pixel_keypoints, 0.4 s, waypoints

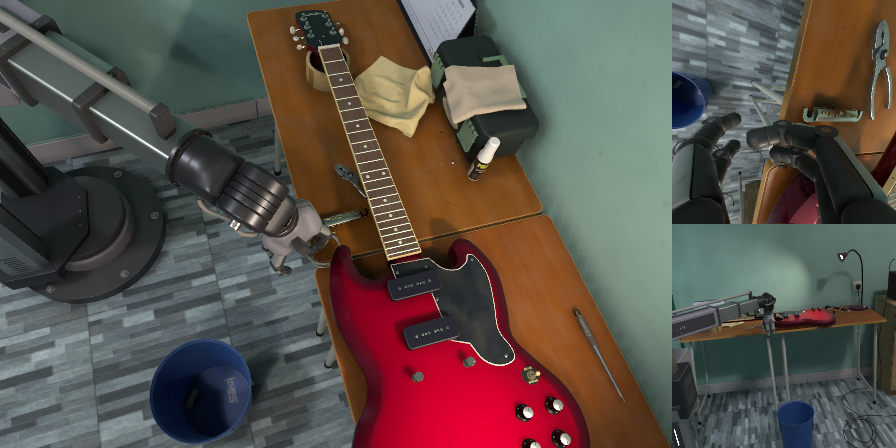R -45 31 824, 24 26 93, 83 -56 -6, 18, tips 18 -55 145, 18 -21 106, -18 -9 133, -18 -62 147. Camera 1479, 7 -44 -89

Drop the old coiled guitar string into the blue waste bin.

R447500497460537498480517498t500500500i500500500m500501501r500500500
